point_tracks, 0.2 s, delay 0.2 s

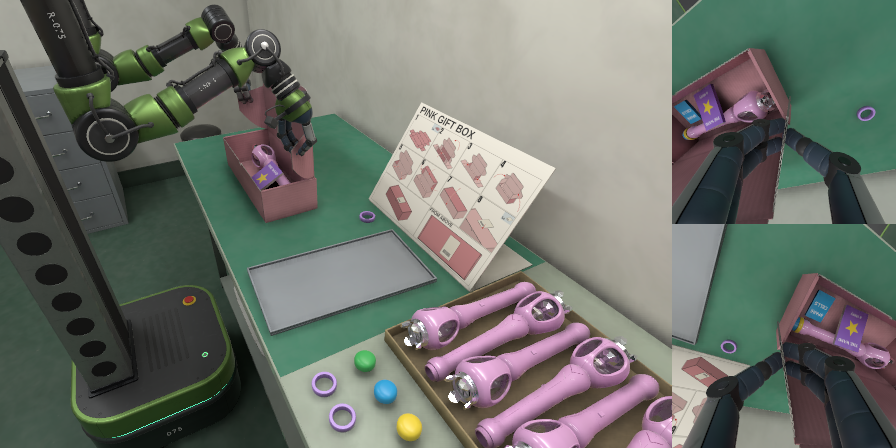R -91 -182 982, 3 69 72, -84 -37 39, 0, tips 0 -7 144, 12 5 145, -12 6 145. L -284 -403 1290, 17 84 51, 6 -52 85, 0, tips 0 7 144, 12 -5 145, -12 -6 145. Base. Camera 628, 0 -81 -58
0: (292.4, 104.0, 0.895)
1: (301.1, 149.6, 0.978)
2: (294.5, 147.2, 0.986)
3: (0.000, -0.007, 0.144)
4: (0.012, 0.005, 0.145)
5: (-0.012, 0.006, 0.145)
10: (235.2, 57.8, 1.229)
11: (247.2, 96.4, 1.299)
12: (245.6, 98.0, 1.282)
13: (0.000, 0.007, 0.144)
14: (0.012, -0.005, 0.145)
15: (-0.012, -0.006, 0.145)
base: (0.000, 0.000, 0.000)

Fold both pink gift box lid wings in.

0: (279.6, 99.0, 0.919)
1: (291.7, 145.4, 0.995)
2: (288.6, 141.9, 1.008)
3: (0.000, 0.018, 0.128)
4: (0.012, -0.015, 0.134)
5: (-0.012, -0.014, 0.135)
10: (233.9, 61.4, 1.194)
11: (245.9, 99.7, 1.272)
12: (247.8, 101.2, 1.257)
13: (0.000, -0.018, 0.128)
14: (0.012, 0.016, 0.134)
15: (-0.012, 0.014, 0.134)
